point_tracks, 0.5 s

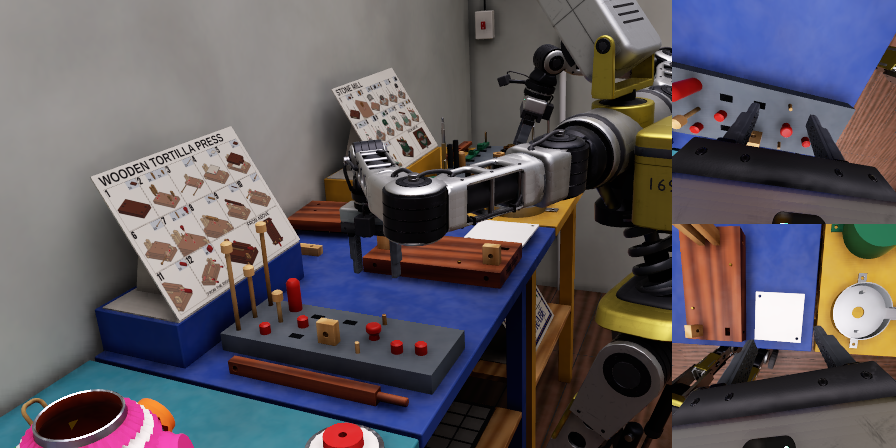R 439 -191 1688, -24 89 39, 23 -34 91, 79. L 75 81 1296, 9 94 32, 88 8 -47, 66. Base. Camera 643, -9 -94 -33
0: (535.4, 95.7, 1.641)
1: (517.8, 148.6, 1.642)
2: (517.5, 138.9, 1.733)
10: (371.1, 205.3, 1.257)
11: (397.3, 269.7, 1.276)
12: (355.1, 264.6, 1.317)
base: (0.000, 0.000, 0.000)

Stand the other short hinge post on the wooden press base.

0: (535.3, 95.6, 1.641)
1: (517.7, 148.5, 1.643)
2: (517.4, 138.8, 1.733)
10: (320.6, 228.0, 1.193)
11: (348.8, 295.6, 1.211)
12: (305.9, 289.3, 1.252)
